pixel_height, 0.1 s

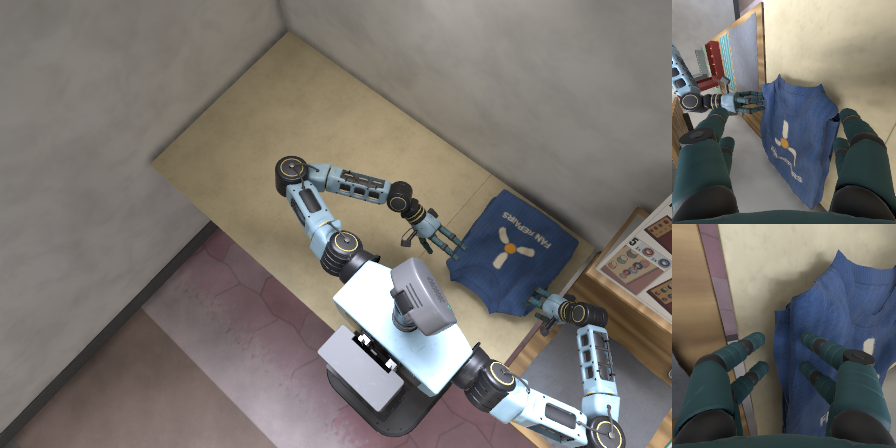R 448 1651 304, -34 89 31, -65 -46 60, 36, tips 19 -27 131, 19 25 130, -19 25 130, -19 -26 131. L 178 1530 450, 59 62 -52, -47 79 40, 112, tips 19 66 131, 19 -66 131, -19 -66 131, -19 66 131. Base. Camera 1700, -9 94 33, 100 9 0

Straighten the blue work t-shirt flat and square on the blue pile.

R535304037497500496504t500498500i500503501m500503501r500497501 L445248170t500499500i500501500m500500500r500500500 B500500500
